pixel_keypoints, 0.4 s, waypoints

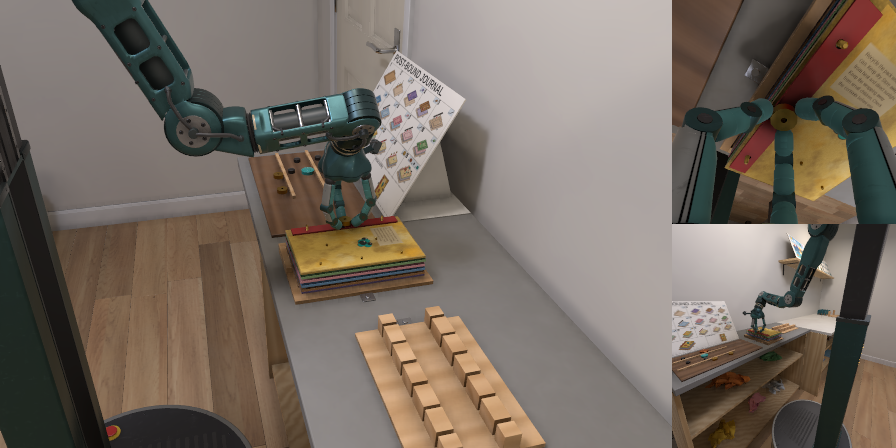R 17 -12 1149, 1 88 48, 32 45 -83, 25, tips 0 -20 152, 18 10 153, -18 10 153. Base. Camera 630, 0 -87 -49

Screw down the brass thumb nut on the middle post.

R508403500505485493511493509t500515493i481489489m519489489 B500500500
